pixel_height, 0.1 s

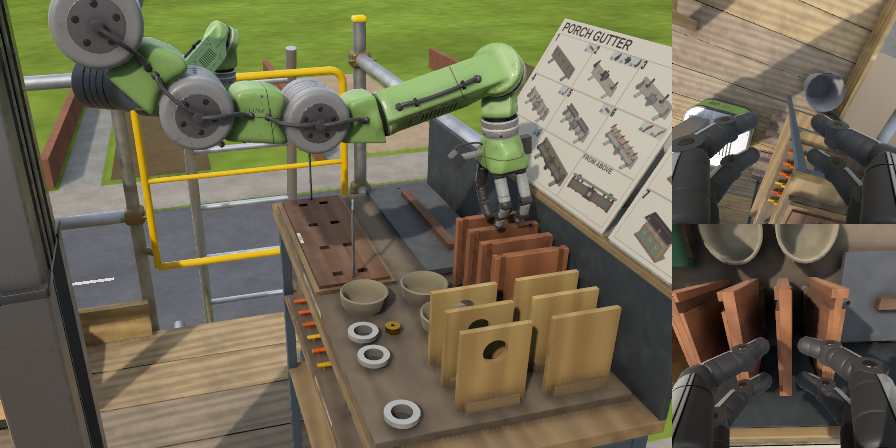R 280 497 1076, 12 99 3, -24 0 97, 25, tips 18 -20 147, 18 21 146, -18 20 147, -18 -20 147. L -290 552 1700, 0 100 0, 85 0 53, 46, tips 18 31 146, 18 -31 147, -18 -31 147, -18 31 147. Base. Camera 685, -1 43 90, 100 2 0

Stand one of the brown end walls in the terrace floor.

R503213188500500500501t500500500i500500500m500501500r500499500 L229137133t500500500i500500500m500500500r500500500 B500500500
